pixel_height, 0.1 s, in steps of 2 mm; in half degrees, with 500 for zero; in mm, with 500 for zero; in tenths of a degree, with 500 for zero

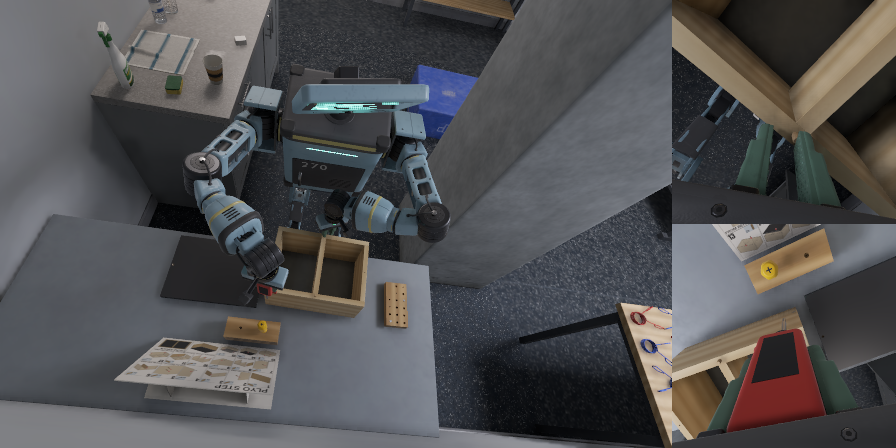R -61 917 290, -1 100 1, -97 -1 25, 42. L 138 1095 565, -2 100 -3, -92 -3 -39, 20. Base. Camera 2058, 13 87 48, 99 -15 0

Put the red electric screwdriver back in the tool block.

R265284571500500500490 L327232481500500500500 B500500500
